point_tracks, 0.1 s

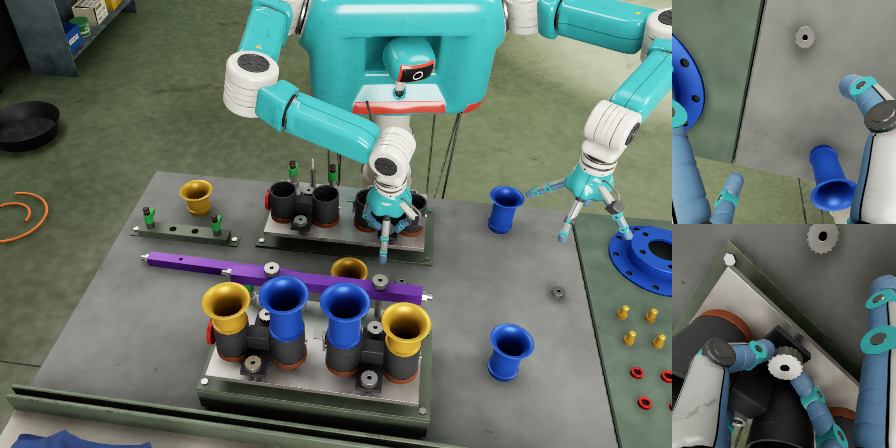R 104 5 1195, 3 60 80, -99 -11 12, 23, tips 0 -19 123, 82 0 119, 0 17 122, -75 0 122. L 460 -11 1132, 0 72 70, -60 55 -57, 109, tips 0 61 124, 96 0 109, 0 -61 123, -96 0 109. Base. Camera 916, 0 -72 -69
0: (388.9, 186.9, 1.099)
1: (396.7, 226.6, 1.192)
2: (375.8, 224.3, 1.197)
3: (0.000, -0.019, 0.123)
4: (0.082, 0.000, 0.119)
5: (0.000, 0.017, 0.122)
6: (-0.075, 0.000, 0.122)
10: (593.8, 168.4, 1.049)
11: (561.5, 236.3, 1.095)
12: (586.5, 199.5, 1.169)
13: (0.000, 0.061, 0.124)
14: (0.096, 0.000, 0.109)
15: (0.000, -0.061, 0.123)
16: (-0.096, 0.000, 0.109)
base: (0.000, 0.000, 0.000)

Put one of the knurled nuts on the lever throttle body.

0: (389.1, 185.8, 1.097)
1: (398.3, 225.8, 1.190)
2: (374.6, 223.1, 1.195)
3: (0.000, -0.022, 0.123)
5: (0.000, 0.020, 0.122)
6: (-0.076, 0.000, 0.122)
10: (592.2, 171.8, 1.049)
11: (562.2, 237.3, 1.100)
12: (584.2, 204.7, 1.165)
13: (0.000, 0.055, 0.123)
15: (0.000, -0.050, 0.123)
16: (-0.097, 0.000, 0.108)
